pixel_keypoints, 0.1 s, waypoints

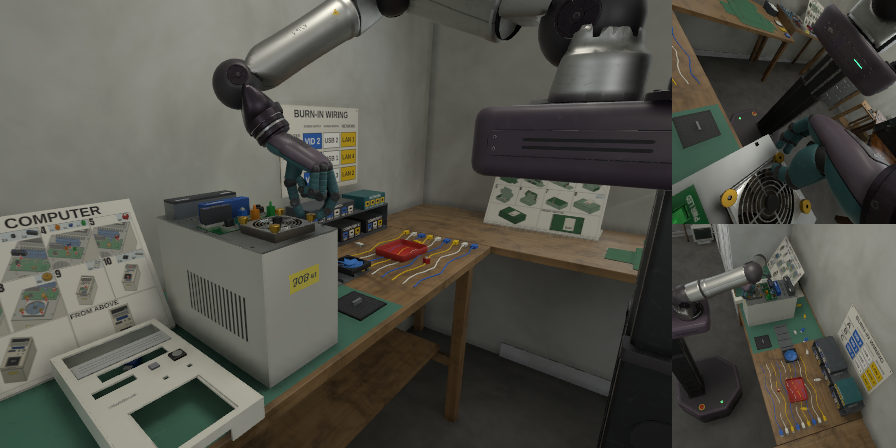R -44 -23 636, 0 96 27, 99 4 -16, 22, tips 15 28 125, 24 65 125, 7 65 125, -10 41 66, -21 39 59. Base. Camera 422, 0 -97 -26

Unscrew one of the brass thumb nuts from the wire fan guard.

R473376503466479512482483490t500500499i500500500m500500500r500500499l500500500 B500500500
